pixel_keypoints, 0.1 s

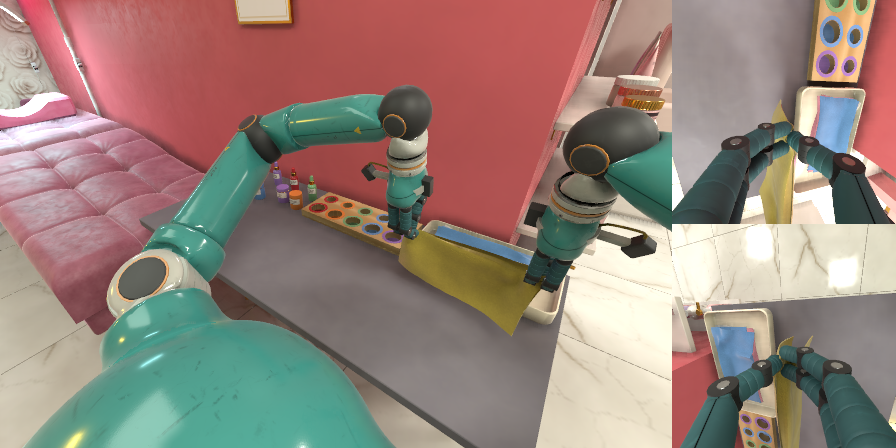R 317 79 478, 19 67 71, -58 66 -47, 0, tips 0 -10 146, 12 3 146, -12 3 147. L 139 9 589, 19 68 71, 58 -66 47, 0, tips 0 12 145, 12 0 146, -12 -1 145. Base. Camera 503, -2 -83 -55

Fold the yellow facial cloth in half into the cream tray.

R730496505705566507700584502t500515493i500491496m500488494 L570433504t500488495i500510495m500507497 B500500500
